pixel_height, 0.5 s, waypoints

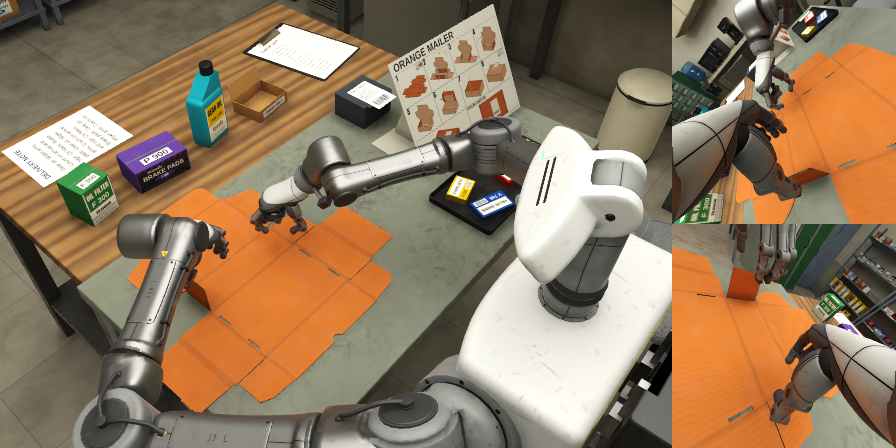R -133 1041 955, -2 100 -3, -100 -2 3, 28, tips 15 21 122, 16 83 124, 6 47 80, -11 44 71. L -270 972 796, -10 99 8, -53 1 -85, 81, tips 11 -3 134, 24 -100 136, 7 -102 135, -11 -100 131. Base. Camera 1087, 0 73 69, 100 1 0

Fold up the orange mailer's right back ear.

R297208054500463511501t500499500i500499499m500500501r499500500 L226262109497476492475t502488500i501513500m500515500r500514500 B500500499
